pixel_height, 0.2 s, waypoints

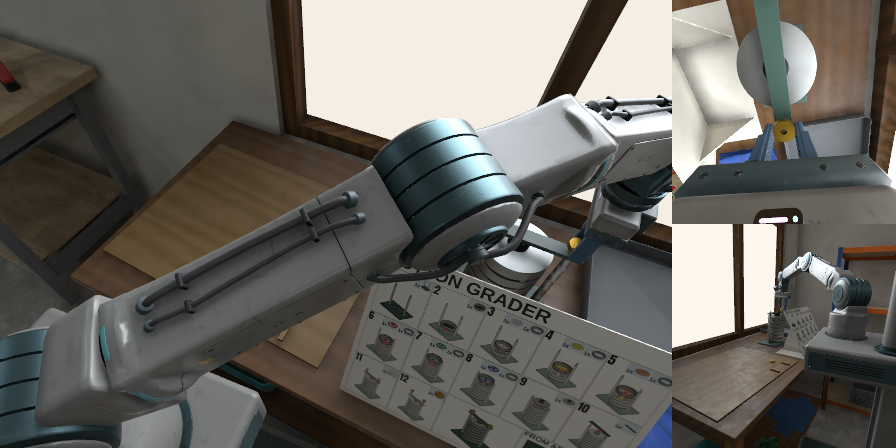R 397 508 366, 0 100 0, 51 0 86, 29. Base. Camera 753, 1 78 63, 100 -2 0

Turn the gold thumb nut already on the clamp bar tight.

R580245245500562500490 B500500500
